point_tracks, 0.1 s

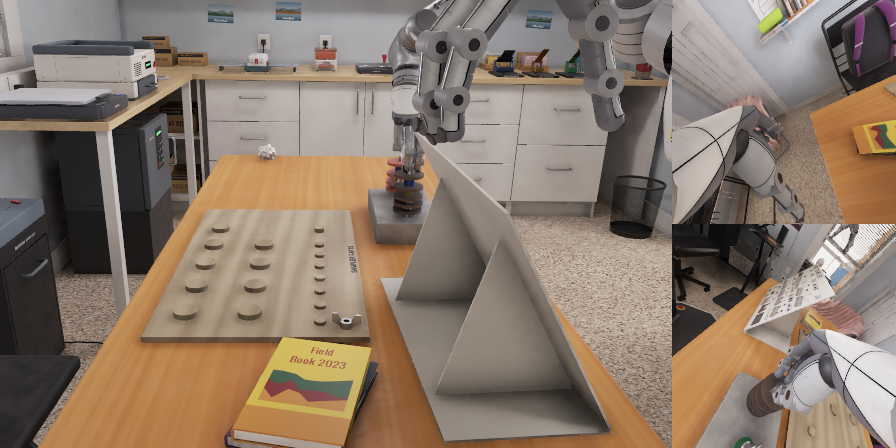R 151 -121 1213, -2 94 33, -9 33 -94, 14, tips 16 35 134, 25 66 135, 6 66 135, -11 43 71. L 118 -71 392, -1 94 34, 96 -8 27, 104, tips 9 10 133, 25 -112 135, 6 -113 135, -11 -113 131. Base. Camera 453, 2 -94 -34
0: (415.9, 99.5, 1.173)
1: (412.0, 159.2, 1.230)
2: (412.4, 163.4, 1.197)
3: (0.016, 0.035, 0.134)
4: (0.025, 0.066, 0.135)
5: (0.006, 0.066, 0.135)
6: (-0.011, 0.043, 0.071)
10: (545.9, -100.6, 0.351)
11: (603.4, 108.2, 0.409)
12: (431.7, 114.9, 0.375)
13: (0.009, 0.010, 0.133)
14: (0.025, -0.112, 0.135)
15: (0.006, -0.113, 0.135)
16: (-0.011, -0.113, 0.131)
base: (0.000, 0.000, 0.000)

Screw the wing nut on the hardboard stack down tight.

0: (416.1, 95.4, 1.170)
1: (411.5, 156.2, 1.220)
2: (412.7, 158.6, 1.201)
3: (0.019, 0.046, 0.130)
5: (0.006, 0.055, 0.131)
6: (-0.011, 0.043, 0.072)
10: (546.0, -100.6, 0.351)
11: (603.4, 108.1, 0.409)
12: (431.7, 114.8, 0.375)
